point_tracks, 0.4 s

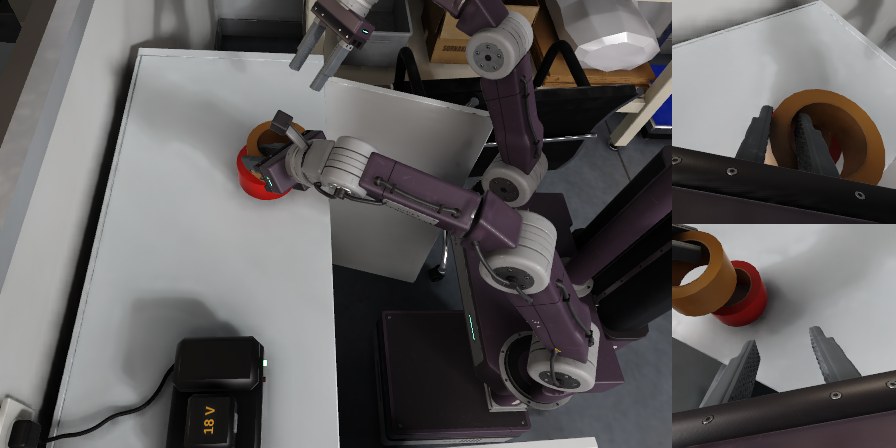R -56 -289 983, -57 72 41, -62 -69 36, 56. L -135 -116 881, -59 -16 79, 70 -57 42, 26. Camera 1147, 8 -52 -85
0: (341.6, 18.0, 0.934)
1: (318.0, 84.6, 0.969)
2: (294.4, 61.5, 0.997)
10: (293.6, 160.1, 0.786)
11: (267.0, 149.0, 0.890)
12: (246.3, 163.0, 0.871)

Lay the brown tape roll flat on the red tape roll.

0: (341.8, 17.9, 0.934)
1: (318.2, 84.5, 0.969)
2: (294.6, 61.4, 0.997)
10: (278.9, 151.6, 0.796)
11: (246.7, 142.7, 0.892)
12: (237.8, 148.6, 0.884)
